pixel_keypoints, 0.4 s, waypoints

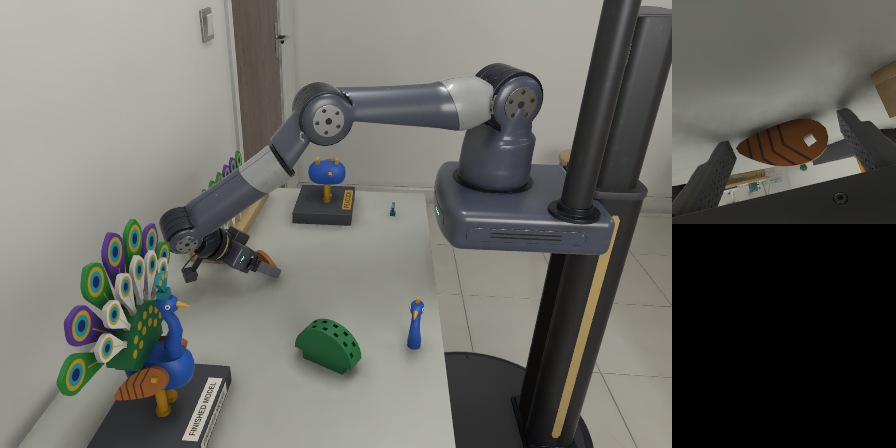R -165 84 1166, 54 32 77, -69 -35 63, 92. Base. Camera 1392, 0 -89 -46

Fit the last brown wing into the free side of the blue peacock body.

R376510473429561473398529475 B500500500
